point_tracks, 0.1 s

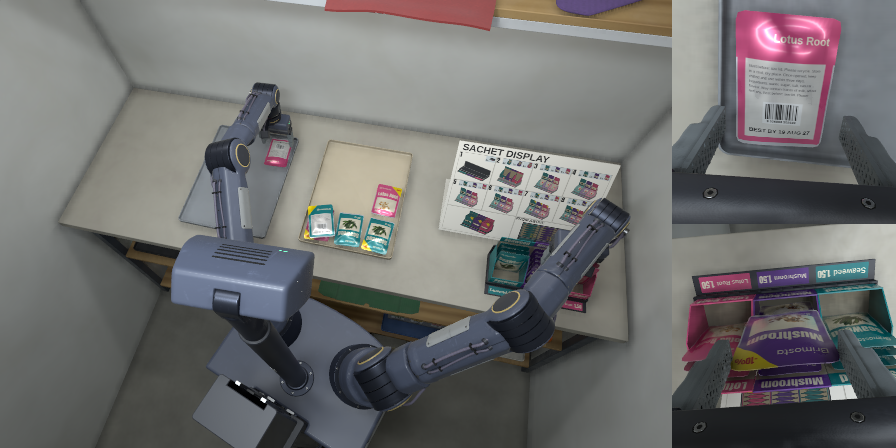R 571 99 1143, 4 49 87, -97 -18 14, 80. L -200 -284 1559, 5 46 89, -98 -15 13, 86. Base. Camera 1305, -5 -45 -89
0: (582.9, 240.3, 1.038)
1: (583.0, 266.0, 1.136)
2: (541.6, 258.5, 1.150)
10: (270.5, 116.9, 1.452)
11: (261.8, 138.2, 1.566)
12: (291.5, 142.3, 1.552)
base: (0.000, 0.000, 0.000)

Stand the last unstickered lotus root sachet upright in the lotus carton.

0: (575.8, 247.2, 1.070)
1: (576.0, 271.4, 1.168)
2: (536.6, 264.2, 1.182)
10: (271.6, 119.4, 1.473)
11: (263.0, 140.0, 1.587)
12: (292.4, 144.0, 1.573)
